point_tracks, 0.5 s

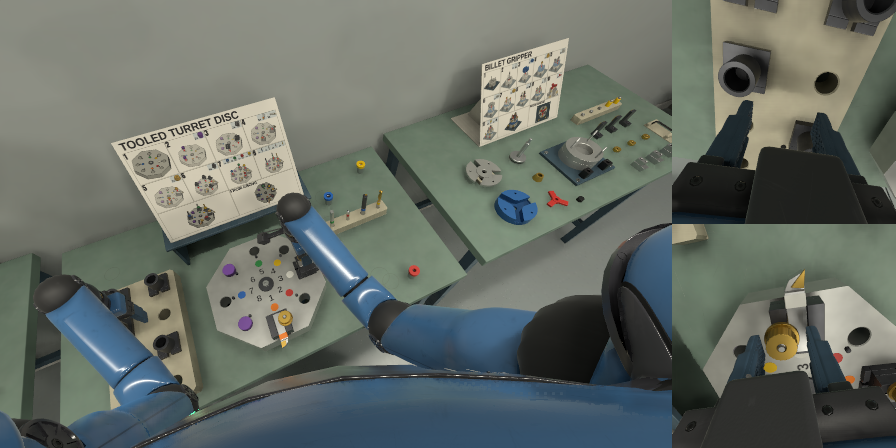R -93 85 854, 0 52 85, 44 77 -47, 46. L -533 254 768, -1 53 85, 90 -37 24, 63. Base. Head -11 58. Camera 1718, 0 -53 -85
0: (297.8, 231.7, 0.752)
1: (297.9, 243.5, 0.870)
2: (306.8, 262.2, 0.839)
10: (95.7, 308.6, 0.666)
11: (144.2, 314.8, 0.778)
12: (109.6, 329.4, 0.758)
base: (0.000, 0.000, 0.000)
head: (-0.199, 1.016)

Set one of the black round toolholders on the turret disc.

0: (309.3, 224.1, 0.724)
1: (307.9, 237.4, 0.842)
2: (317.3, 256.5, 0.811)
10: (118.1, 257.9, 0.731)
11: (159.3, 270.3, 0.843)
12: (129.3, 282.1, 0.824)
base: (0.000, 0.000, 0.001)
head: (-0.197, 1.016)
